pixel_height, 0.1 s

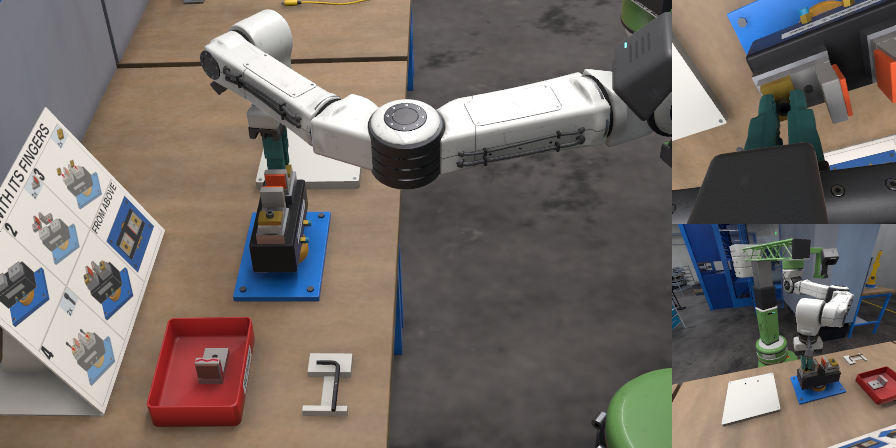R -169 962 1379, 0 100 0, -25 0 -97, 12. Base. Camera 1117, -5 62 78, 100 8 0

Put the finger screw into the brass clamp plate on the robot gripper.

R278160154501537499515 B500500500
